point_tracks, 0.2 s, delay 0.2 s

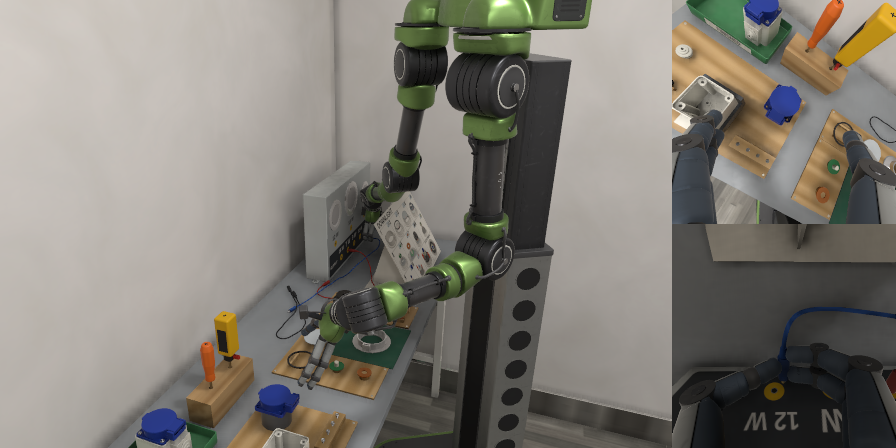R 138 62 2157, -10 91 40, -29 36 -89, 4, tips 0 -11 128, 12 10 130, -12 10 131. L -65 291 1165, -52 73 44, -7 -55 83, 126, tips 0 75 145, 12 -74 147, -12 -74 147. Base. Camera 921, -2 -93 -38
0: (372.1, 211.4, 2.108)
1: (369.1, 237.0, 2.167)
2: (367.7, 239.3, 2.146)
3: (0.000, -0.011, 0.128)
4: (0.012, 0.010, 0.130)
5: (-0.012, 0.010, 0.131)
10: (333.8, 318.6, 1.112)
11: (305.2, 330.3, 1.226)
12: (306.7, 380.1, 1.104)
13: (0.000, 0.075, 0.145)
14: (0.012, -0.074, 0.147)
15: (-0.012, -0.074, 0.147)
base: (0.000, 0.000, 0.000)

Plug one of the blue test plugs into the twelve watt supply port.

0: (371.1, 211.3, 2.122)
1: (368.1, 236.9, 2.180)
2: (366.9, 238.7, 2.163)
3: (0.000, -0.003, 0.123)
4: (0.012, 0.002, 0.125)
5: (-0.012, 0.002, 0.126)
